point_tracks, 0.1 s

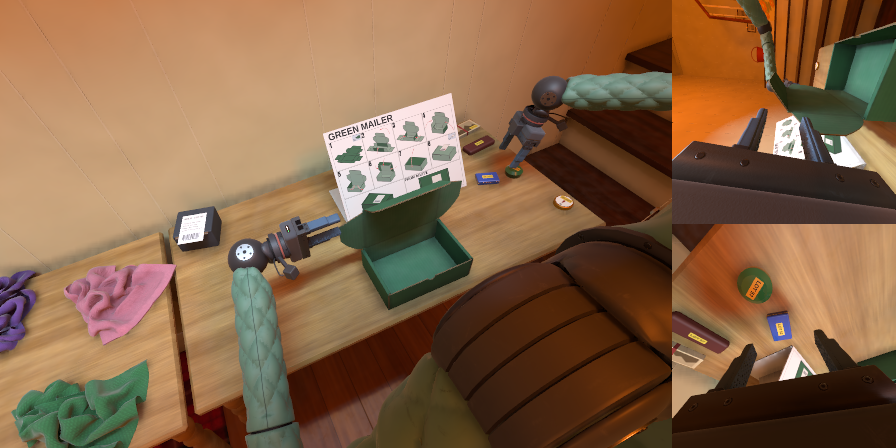R 536 -214 1141, -18 65 73, 6 75 -66, 81. L -3 4 855, 92 -35 18, 4 54 84, 46. Base. Camera 1659, -11 -66 -75
0: (530.1, 120.6, 1.053)
1: (502.2, 143.9, 1.174)
2: (514.1, 164.4, 1.108)
10: (284.8, 243.2, 0.834)
11: (334.3, 232.2, 0.883)
12: (333.0, 216.9, 0.828)
base: (0.000, 0.000, 0.000)

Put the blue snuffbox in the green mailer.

0: (519.7, 129.4, 1.087)
1: (493.7, 151.3, 1.209)
2: (504.0, 171.4, 1.142)
10: (284.9, 243.3, 0.833)
11: (334.4, 232.3, 0.882)
12: (333.2, 217.0, 0.827)
